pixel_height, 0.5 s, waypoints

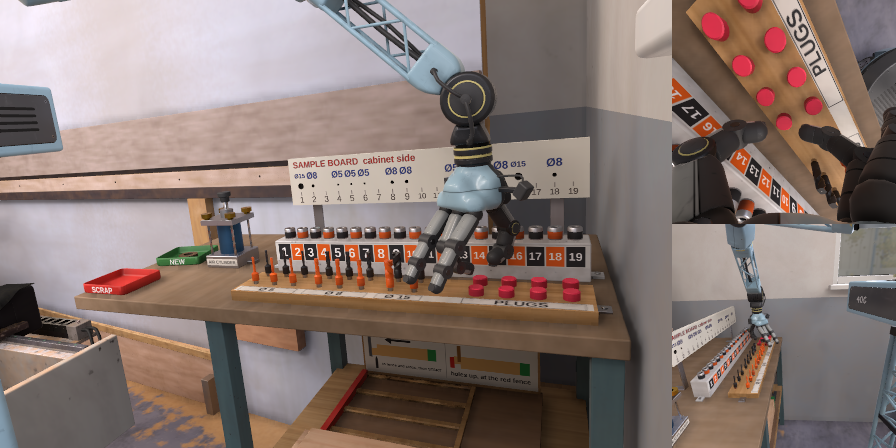R 218 261 779, 3 100 1, -86 3 -51, 38, tips 0 -33 158, 30 124 157, 0 29 160, -30 124 157. Base. Camera 311, -2 20 98, 99 10 0

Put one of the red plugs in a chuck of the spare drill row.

R479271043500500500499t500502500i500500500m500500500r500500500 B500500500
